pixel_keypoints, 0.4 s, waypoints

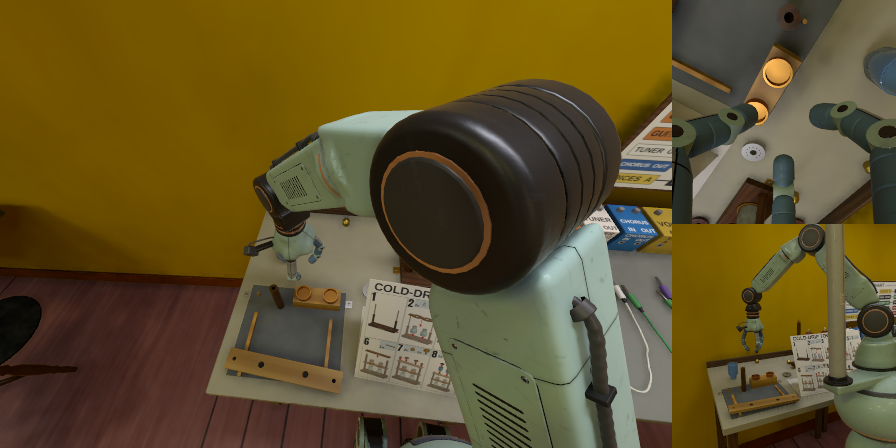R -88 95 660, 1 62 79, 9 -78 61, 45, tips 0 -31 147, 26 15 147, -27 15 146. Base. Head 6 52. Camera 1516, 0 -61 -79

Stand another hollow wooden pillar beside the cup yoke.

R423547524430605518438565523t500500500i500500500m500500500 B500500500
